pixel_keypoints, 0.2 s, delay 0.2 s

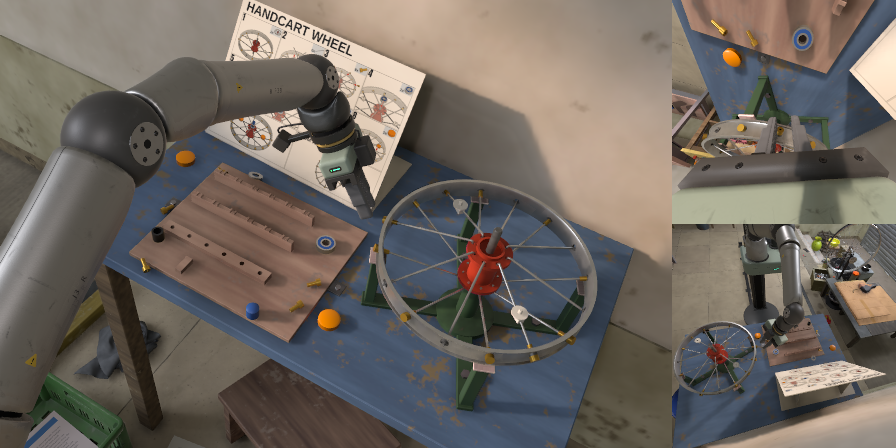R 48 -29 1066, 37 78 51, 17 -59 79, 20. Camera 916, 9 -66 -75

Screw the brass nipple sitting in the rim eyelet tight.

R482374519528467500516464504
